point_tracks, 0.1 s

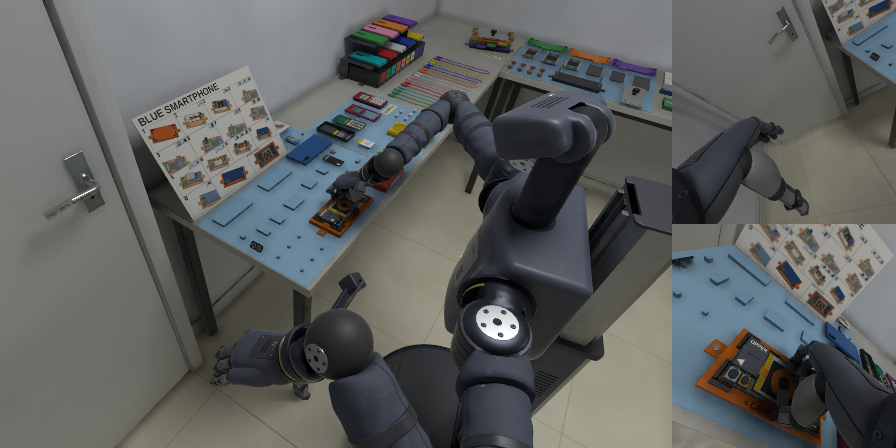R 24 -50 1179, -7 72 69, -83 -43 37, 14, tips 16 26 104, 18 67 105, 6 44 72, -10 40 64, -21 39 58. L -101 225 597, -7 72 69, 93 30 -23, 96, tips 15 12 123, 21 -106 124, 4 -106 125, -13 -107 122, -28 -104 102. Base. Camera 800, 7 -72 -69
0: (347.0, 172.6, 1.096)
1: (348.3, 208.3, 1.173)
2: (338.5, 203.4, 1.186)
3: (0.016, 0.026, 0.104)
4: (0.018, 0.067, 0.105)
5: (0.006, 0.044, 0.072)
6: (-0.010, 0.040, 0.064)
7: (-0.021, 0.039, 0.058)
10: (261.5, 332.5, 0.514)
11: (302.2, 391.5, 0.584)
12: (232.2, 360.7, 0.610)
13: (0.015, 0.012, 0.123)
14: (0.021, -0.106, 0.124)
15: (0.004, -0.106, 0.125)
16: (-0.013, -0.107, 0.122)
17: (-0.028, -0.104, 0.102)
base: (0.000, 0.000, 0.000)

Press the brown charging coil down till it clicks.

0: (347.6, 171.6, 1.094)
1: (348.5, 207.2, 1.171)
2: (339.9, 202.9, 1.183)
3: (0.018, 0.029, 0.105)
4: (0.018, 0.066, 0.106)
5: (0.006, 0.044, 0.069)
6: (-0.010, 0.040, 0.061)
7: (-0.021, 0.040, 0.056)
10: (260.6, 331.5, 0.514)
11: (301.4, 390.6, 0.584)
12: (231.5, 359.9, 0.610)
